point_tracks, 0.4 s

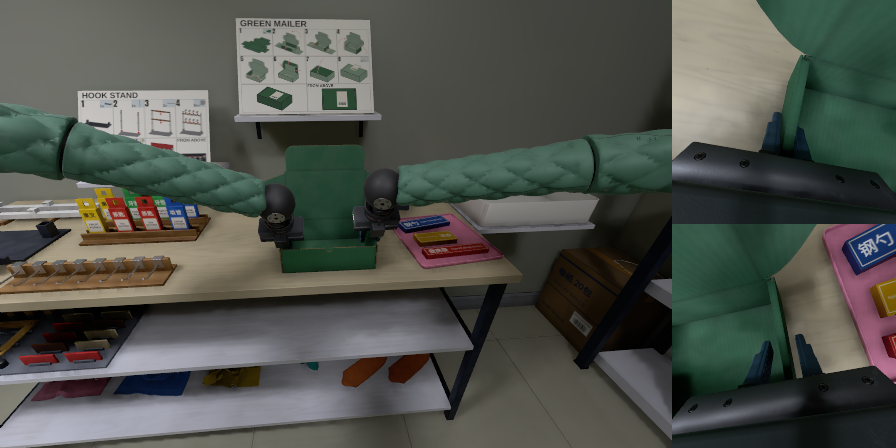R 95 37 762, -4 54 84, 100 -5 7, 32. L -143 65 784, -4 53 84, 100 -3 7, 10. Base. Head -5 29. Camera 459, 0 -87 -49
0: (376.0, 211.6, 0.661)
1: (359.7, 236.6, 0.760)
2: (378.2, 235.7, 0.764)
10: (279.8, 223.3, 0.682)
11: (290.6, 245.4, 0.785)
12: (280.1, 245.8, 0.783)
base: (0.000, 0.000, 0.000)
head: (-0.081, 0.500)

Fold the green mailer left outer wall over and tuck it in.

0: (377.3, 176.0, 0.605)
1: (351.9, 214.3, 0.687)
2: (381.9, 207.4, 0.711)
10: (280.1, 230.6, 0.691)
11: (290.4, 250.6, 0.795)
12: (280.9, 251.0, 0.793)
